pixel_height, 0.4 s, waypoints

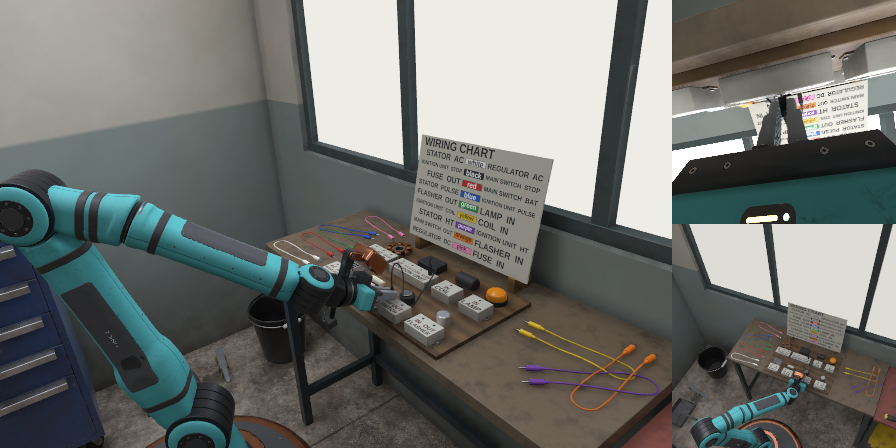R 68 599 970, 76 42 49, -55 0 84, 9. Base. Camera 658, -4 39 92, 100 10 0

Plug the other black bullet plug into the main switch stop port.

R388293057499500502491 B500500500
